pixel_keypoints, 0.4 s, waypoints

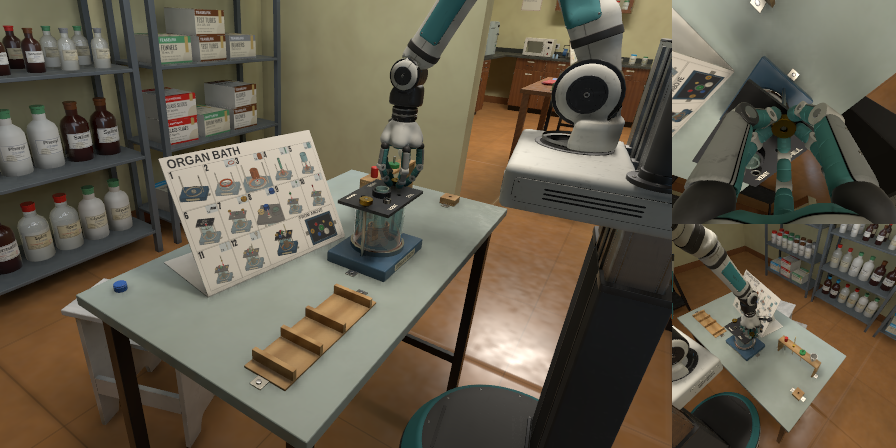R 154 -112 1119, -4 90 43, 68 34 -65, 25, tips 0 -20 148, 20 -6 148, 12 17 148, -13 18 148, -21 -7 148. Base. Camera 552, 5 -90 -43

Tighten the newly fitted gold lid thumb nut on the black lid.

R565362500559429498561436502t500511493i485506490m489487490r509486490l517505490 B500500500
